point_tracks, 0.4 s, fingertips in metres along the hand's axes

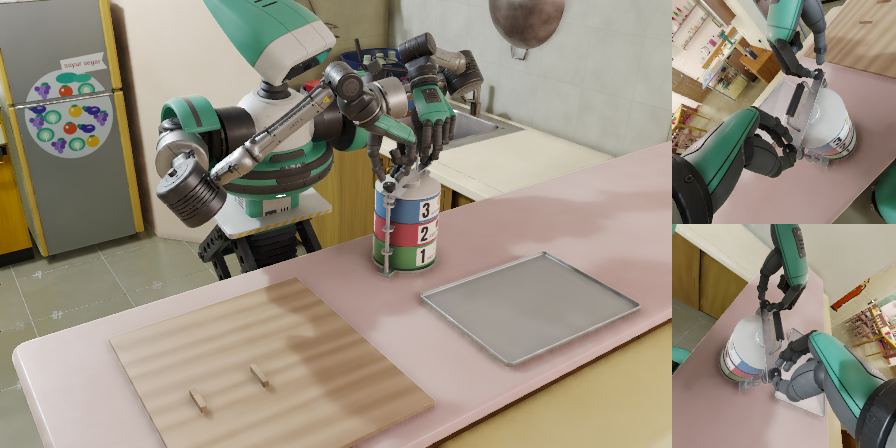R 101 -95 1248, 0 89 45, 90 -20 38, 14, tips 15 32 124, 23 61 125, 6 61 125, -10 40 66, -22 39 59. L 186 -147 1374, 1 89 46, -27 -44 86, 15, tips 16 -31 124, 24 -61 125, 6 -61 124, -10 -40 66, -21 -39 60. Base. Camera 701, -1 -89 -45
0: (390.5, 112.0, 1.193)
1: (380.3, 174.5, 1.241)
2: (396.1, 171.5, 1.254)
3 thumb: (0.015, 0.032, 0.124)
4 index: (0.023, 0.061, 0.125)
5 middle: (0.006, 0.061, 0.125)
6 ring: (-0.010, 0.040, 0.066)
7 little: (-0.022, 0.039, 0.059)
10: (427.0, 96.8, 1.319)
11: (420.7, 149.8, 1.389)
12: (427.2, 155.7, 1.359)
13 thumb: (0.016, -0.031, 0.124)
14 index: (0.024, -0.061, 0.125)
15 middle: (0.006, -0.061, 0.124)
16 ring: (-0.010, -0.040, 0.066)
17 little: (-0.021, -0.039, 0.060)
base: (0.000, 0.000, 0.000)

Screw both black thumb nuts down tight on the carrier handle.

0: (391.3, 112.3, 1.193)
1: (381.1, 174.8, 1.241)
2: (396.7, 171.8, 1.254)
4 index: (0.024, 0.062, 0.125)
7 little: (-0.021, 0.039, 0.059)
10: (428.3, 92.6, 1.315)
11: (421.2, 146.3, 1.383)
12: (428.8, 151.6, 1.355)
13 thumb: (0.015, -0.032, 0.124)
14 index: (0.023, -0.062, 0.126)
15 middle: (0.006, -0.062, 0.126)
16 ring: (-0.010, -0.040, 0.065)
